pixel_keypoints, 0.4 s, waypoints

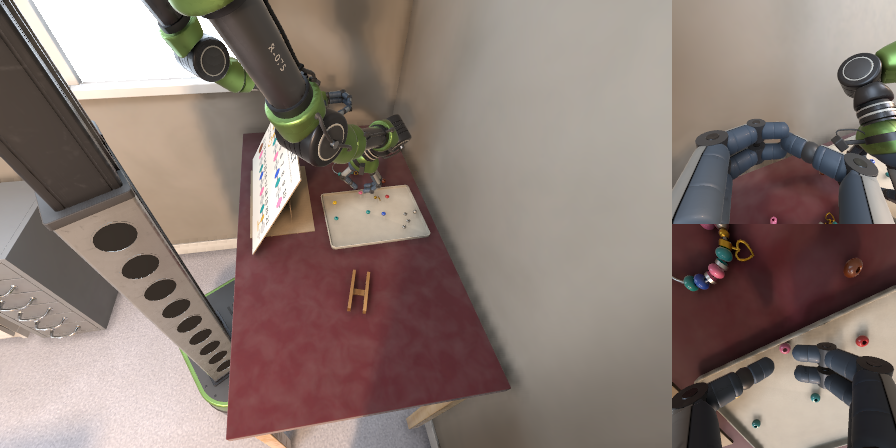R 79 -112 1012, -3 64 77, 98 16 -10, 18, tips 0 -18 130, 12 17 131, -12 17 130. L 51 -371 988, 97 18 -18, -24 85 -46, 0, tips 0 5 129, 12 -4 130, -12 -4 130. Base. Camera 732, 2 -64 -77

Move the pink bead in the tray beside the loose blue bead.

R528414518517454516529457517t500500500i500500500m500500500 L479319500t500499499i500501499m500501499 B500500500
